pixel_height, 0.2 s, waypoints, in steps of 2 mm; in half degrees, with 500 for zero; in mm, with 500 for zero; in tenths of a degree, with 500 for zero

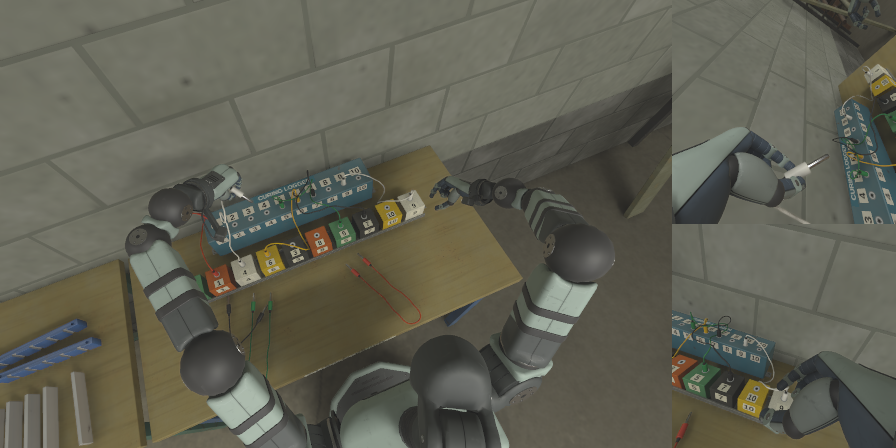R 219 840 499, -56 82 -14, -23 1 97, 15, tips 13 20 104, 12 59 106, 6 36 62, -8 34 55. L -273 661 439, -7 94 32, -52 24 -82, 3, tips 14 -28 105, 14 -49 106, 6 -37 54, -9 -35 49. Base. Camera 1915, -6 89 46, 100 6 0

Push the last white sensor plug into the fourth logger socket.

R434200537500500499501t500499500i500500500m500500500r500500500 L234178620507507513498t501488496i501513495m500500499r500500499 B500500500
